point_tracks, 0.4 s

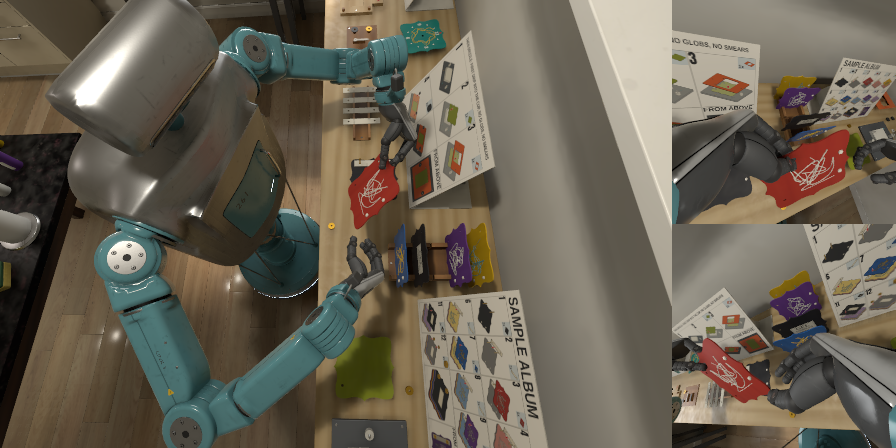R 54 43 660, -13 -78 61, 80 28 53, 20, tips 15 29 124, 21 65 126, 4 64 125. L 116 -135 692, -41 87 26, -84 -24 -49, 0, tips 14 -40 123, 21 -50 125, 2 -51 124. Base. Camera 1718, -6 -32 -95
0: (370.6, 293.1, 0.587)
1: (352.4, 240.4, 0.649)
2: (366.2, 244.8, 0.671)
3: (0.015, 0.029, 0.124)
4: (0.021, 0.065, 0.126)
5: (0.004, 0.064, 0.125)
10: (409.7, 114.2, 0.661)
11: (381.8, 163.2, 0.687)
12: (388.4, 166.1, 0.697)
13: (0.014, -0.040, 0.123)
14: (0.021, -0.050, 0.125)
15: (0.002, -0.051, 0.124)
base: (0.000, 0.000, 0.000)

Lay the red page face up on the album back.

0: (373.5, 291.1, 0.590)
1: (355.4, 238.9, 0.653)
2: (368.9, 243.4, 0.674)
3: (0.015, 0.030, 0.124)
10: (403.3, 111.9, 0.677)
11: (375.1, 158.9, 0.697)
12: (381.3, 162.2, 0.708)
13: (0.020, -0.073, 0.105)
14: (0.018, -0.026, 0.112)
15: (0.005, -0.041, 0.118)
